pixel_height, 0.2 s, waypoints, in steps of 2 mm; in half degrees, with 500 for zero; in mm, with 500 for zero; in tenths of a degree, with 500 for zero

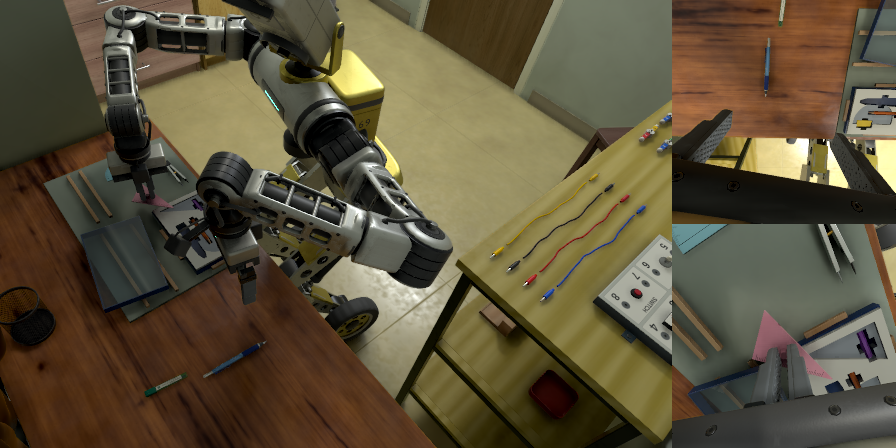R -354 848 752, 0 100 0, 93 0 38, 9. L -104 682 450, 0 100 0, -47 0 88, 110. Base. Camera 1586, 7 77 63, 100 -9 0

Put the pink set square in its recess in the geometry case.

R152192369500536500497
